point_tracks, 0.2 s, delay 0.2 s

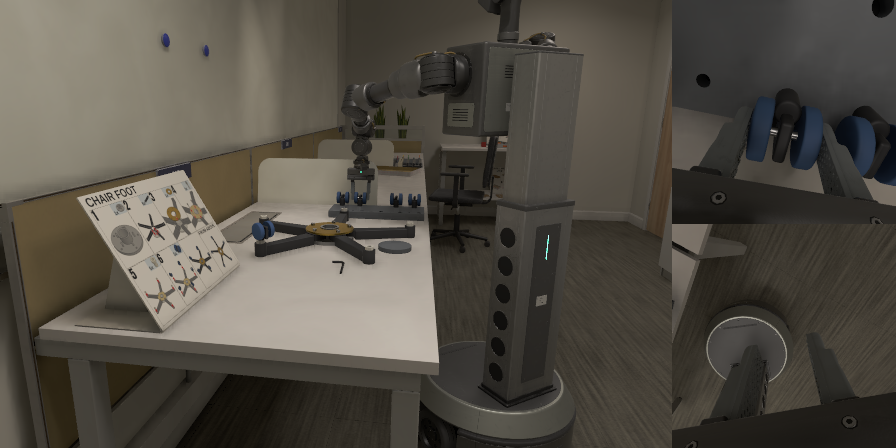R 609 -397 2047, 0 97 24, 84 -13 52, 38. L 103 -114 2016, -2 98 17, -99 -5 16, 52. Base. Camera 429, 0 -97 -24
0: (479.6, 101.3, 2.018)
1: (472.7, 130.4, 2.032)
2: (482.1, 130.1, 2.062)
10: (360.3, 167.4, 1.995)
11: (351.0, 195.7, 2.022)
12: (368.0, 196.3, 2.010)
base: (0.000, 0.000, 0.000)

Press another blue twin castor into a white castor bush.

0: (479.6, 101.3, 2.018)
1: (472.7, 130.4, 2.031)
2: (482.1, 130.0, 2.062)
10: (360.3, 162.1, 1.990)
11: (352.3, 190.6, 2.016)
12: (366.8, 191.2, 2.006)
